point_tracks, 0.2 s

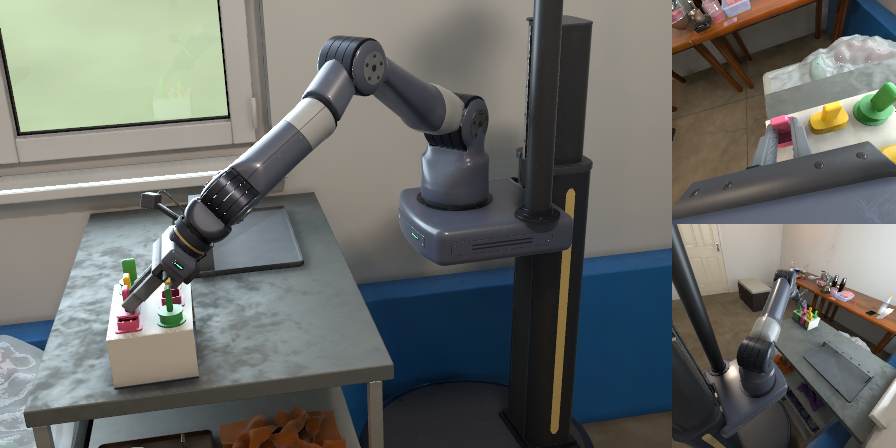R -319 118 1232, -70 71 11, -20 -34 92, 20. Base. Camera 683, -4 -93 -36
0: (182.8, 244.3, 1.218)
1: (130.4, 304.0, 1.213)
2: (131.4, 292.9, 1.251)
base: (0.000, 0.000, 0.000)

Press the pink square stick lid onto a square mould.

0: (183.2, 246.8, 1.220)
1: (131.2, 303.6, 1.224)
2: (131.7, 298.1, 1.243)
